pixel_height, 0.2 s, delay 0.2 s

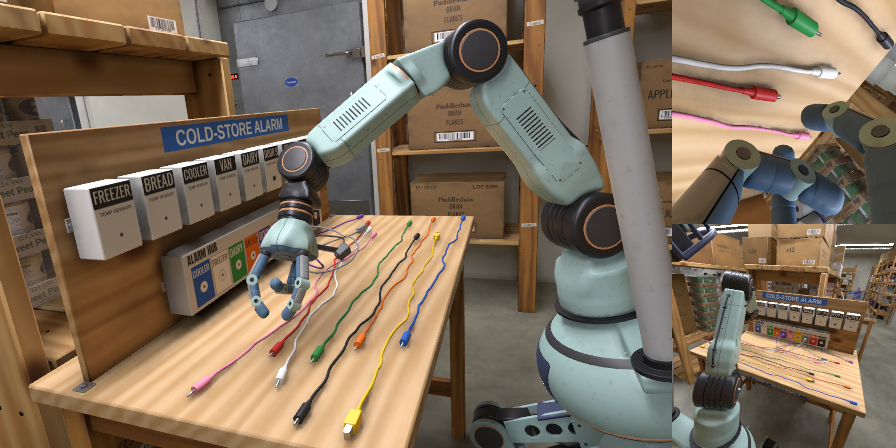R -116 306 643, -20 81 -55, -28 -58 -76, 34, tips 0 29 102, 20 11 147, -20 11 147. Base. Camera 371, -2 26 97, 100 8 0

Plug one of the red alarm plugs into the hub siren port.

R278332026501501499499t500500500i500500500m500500500
